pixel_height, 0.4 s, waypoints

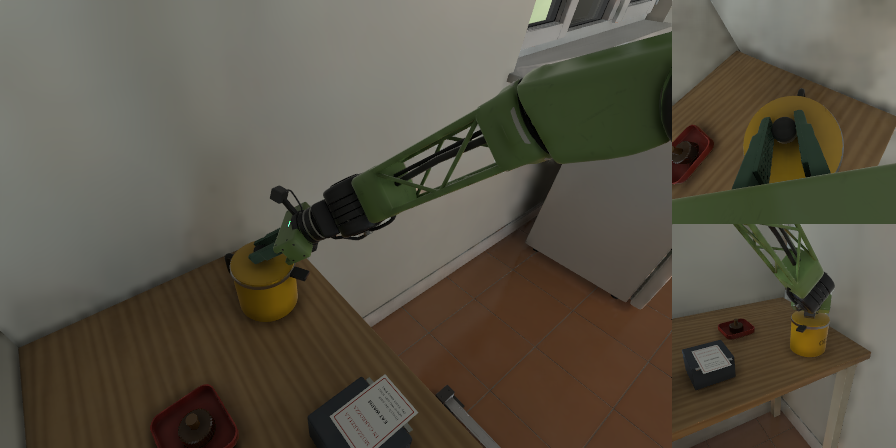R -160 519 513, -81 58 9, 12 0 99, 26. Base. Camera 660, 0 65 76, 100 -1 0

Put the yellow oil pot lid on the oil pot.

R253252142500500500522 B500500500
